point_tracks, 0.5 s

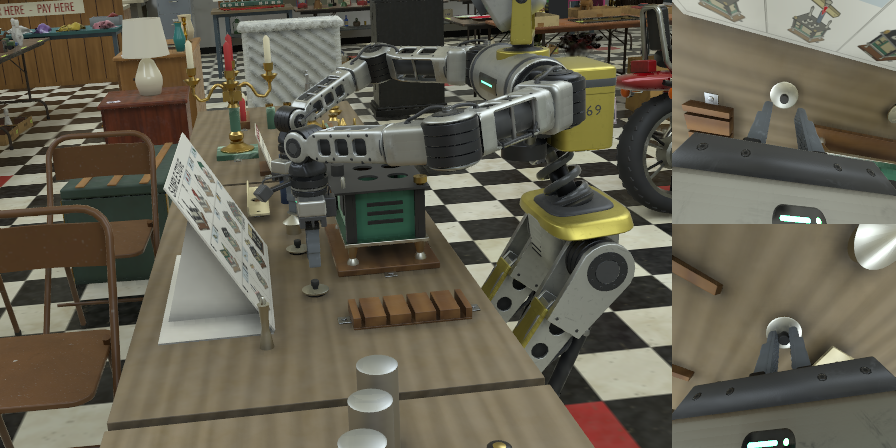R -93 -44 1957, 5 95 32, -62 28 -73, 16. L -40 59 1484, 6 95 32, -11 -31 94, 32. Base. Camera 596, -6 -95 -32
0: (292.5, 156.0, 1.920)
1: (300.9, 202.8, 1.971)
2: (291.0, 206.7, 1.944)
10: (308.4, 192.1, 1.446)
11: (311.6, 250.5, 1.509)
12: (313.9, 260.5, 1.460)
base: (0.000, 0.000, 0.000)

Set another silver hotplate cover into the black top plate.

0: (292.3, 144.9, 1.909)
1: (298.6, 193.0, 1.955)
2: (293.0, 195.2, 1.940)
